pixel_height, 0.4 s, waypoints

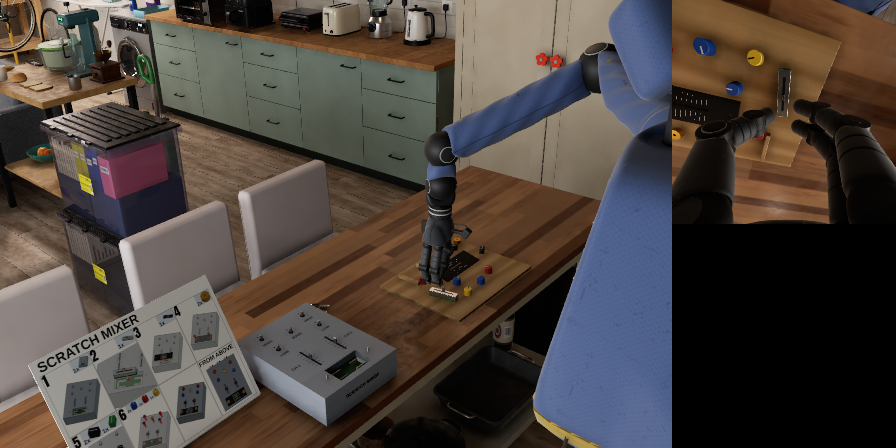R 226 1012 1690, -2 100 0, -53 -1 -85, 22, tips 0 -23 177, 15 21 178, -15 21 178. Base. Camera 1087, -2 45 89, 100 5 0

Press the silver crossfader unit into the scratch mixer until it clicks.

R437275073500500500499t500500500i500500500m500500500 B500500500
